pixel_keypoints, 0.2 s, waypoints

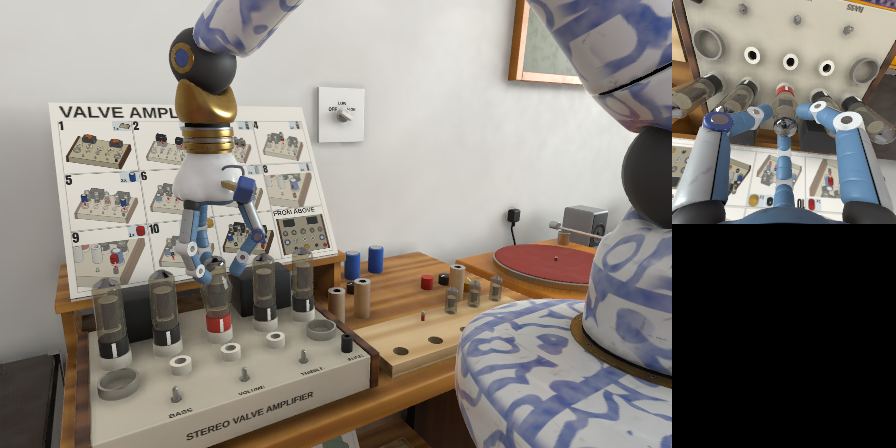R -156 55 554, -1 97 26, -99 3 -15, 32, tips 0 -24 146, 22 12 146, -21 12 146. Base. Camera 1151, 1 -97 -25

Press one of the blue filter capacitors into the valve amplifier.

R376425501403561500358563500t500497500i502501500m497502500 B500500500
